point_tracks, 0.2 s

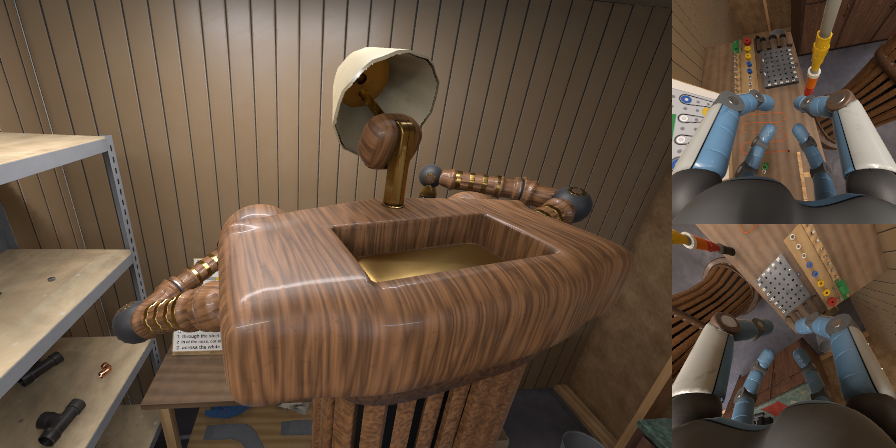R 315 93 1203, -5 92 39, 98 -2 18, 49, tips 0 -34 179, 35 0 179, 0 34 179, -35 0 179. L -136 242 1222, 75 62 25, 41 -14 -90, 46, tips 0 33 179, 33 0 179, 0 -33 179, -33 0 179. Base. Camera 1127, 5 -92 -39
0: (422.4, 218.3, 1.157)
1: (408.9, 247.7, 1.197)
2: (425.8, 247.1, 1.210)
3: (0.000, -0.034, 0.179)
4: (0.035, 0.000, 0.179)
5: (0.000, 0.034, 0.179)
6: (-0.035, 0.000, 0.179)
10: (275.6, 267.2, 1.193)
11: (302.8, 285.6, 1.193)
12: (297.4, 284.9, 1.252)
13: (0.000, 0.033, 0.179)
14: (0.033, 0.000, 0.179)
15: (0.000, -0.033, 0.179)
16: (-0.033, 0.000, 0.179)
base: (0.000, 0.000, 0.000)

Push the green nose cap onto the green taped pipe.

0: (422.4, 218.3, 1.157)
1: (408.9, 247.7, 1.197)
2: (425.9, 247.1, 1.210)
5: (0.000, 0.035, 0.179)
6: (-0.035, 0.000, 0.178)
10: (275.6, 272.2, 1.225)
11: (299.3, 293.6, 1.229)
12: (293.4, 291.4, 1.288)
